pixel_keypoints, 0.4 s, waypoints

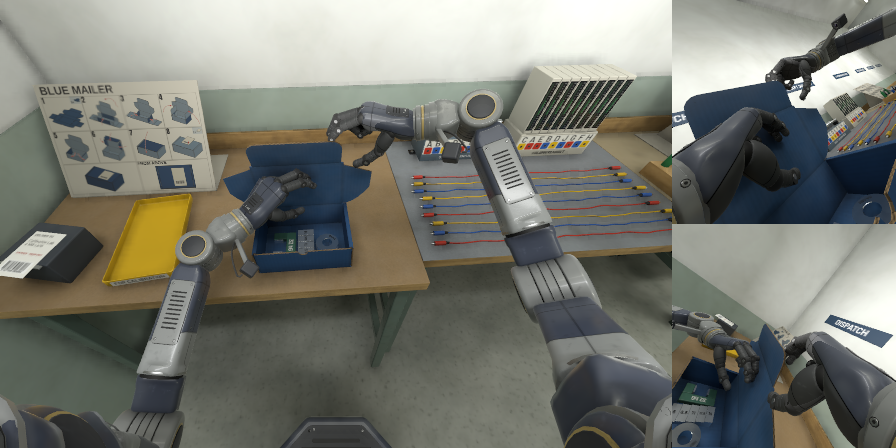R 20 -144 545, -63 42 65, -75 -54 -38, 53, tips 15 13 124, 23 81 125, 7 81 125, -10 40 66, -21 39 60. L -71 -60 612, 65 -13 75, -35 83 45, 51, tips 15 -13 124, 24 -80 126, 7 -79 125, -10 -40 66, -22 -39 60. Base. Head 0 48. Camera 1405, 0 -67 -75

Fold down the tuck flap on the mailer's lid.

R555374469522442483498407498t500500501i501498501m500500500r500500500l500500500 L422464500462481503472436498t500500500i500500500m499497501r500500500l500500500 B500500500 E500499
